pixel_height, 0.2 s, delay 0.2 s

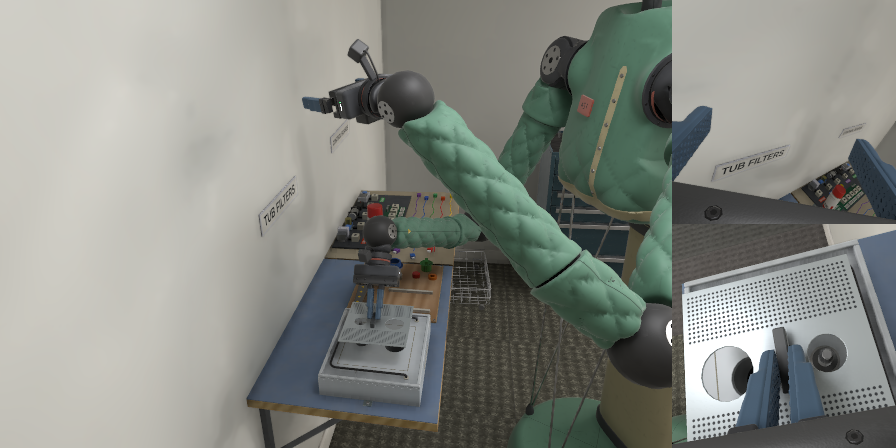R 45 751 1115, -14 79 -60, -97 1 24, 9. L -14 186 1011, -53 7 84, 83 -13 54, 110. Camera 884, -3 41 91, 100 7 0

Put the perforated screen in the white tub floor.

R374325098499501500491 L334092698500500500500
